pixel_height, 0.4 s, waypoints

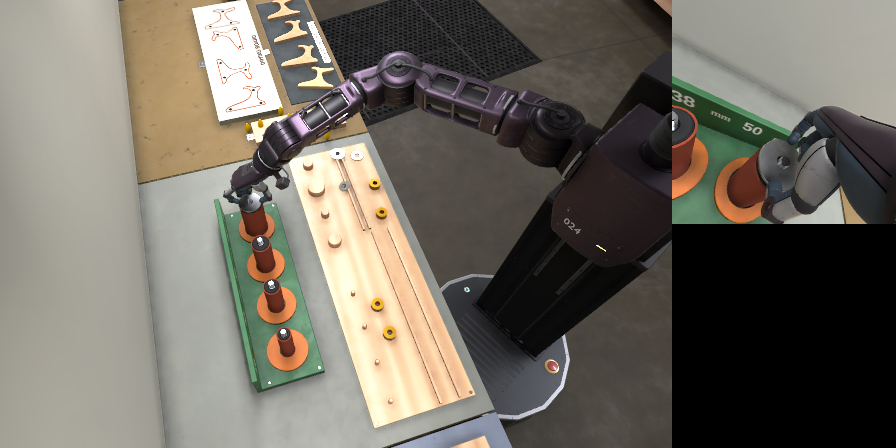R -191 901 610, 1 99 -12, -100 1 -4, 29, tips 12 11 92, 13 68 92, 5 38 53, -9 36 47, -18 35 43. Base. Camera 1028, 1 85 52, 100 -1 0

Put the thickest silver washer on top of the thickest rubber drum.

R249203123501500501499t500499500i500501500m500500501r500500500l500500500 B500500500
